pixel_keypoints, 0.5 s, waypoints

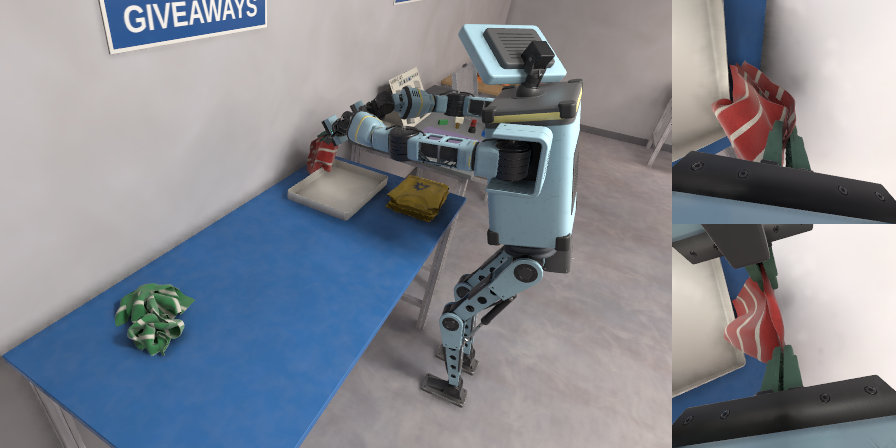R 26 -425 1841, -84 35 41, -46 -86 -21, 2. L -60 -361 1786, -57 11 81, -46 -86 -21, 7. Base. Camera 1694, 8 -83 -56

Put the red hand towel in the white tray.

R548370504530402505526392508 L524399505507413508513424505 B500500500
